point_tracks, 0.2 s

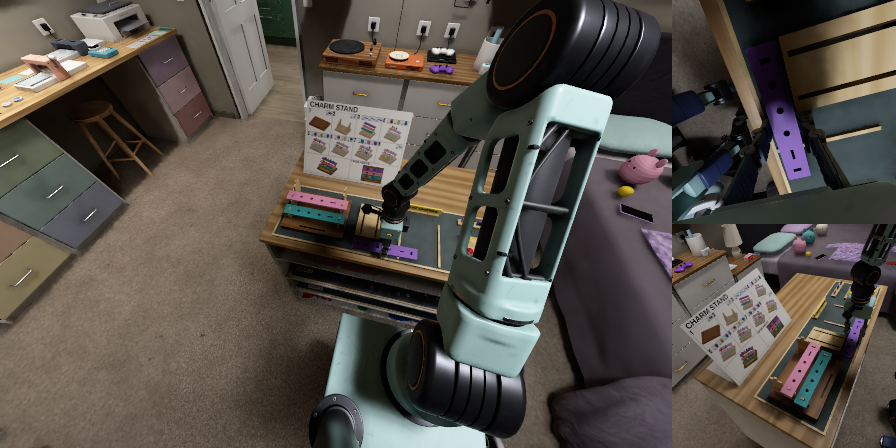R 171 79 787, 5 57 82, 24 -80 55, 41. Base. Camera 730, 0 -56 -83
0: (388.8, 226.4, 0.689)
1: (382.6, 253.1, 0.770)
2: (384.7, 238.3, 0.804)
base: (0.000, 0.000, 0.000)

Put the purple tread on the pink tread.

0: (389.6, 224.0, 0.678)
1: (383.5, 250.2, 0.762)
2: (385.2, 237.5, 0.790)
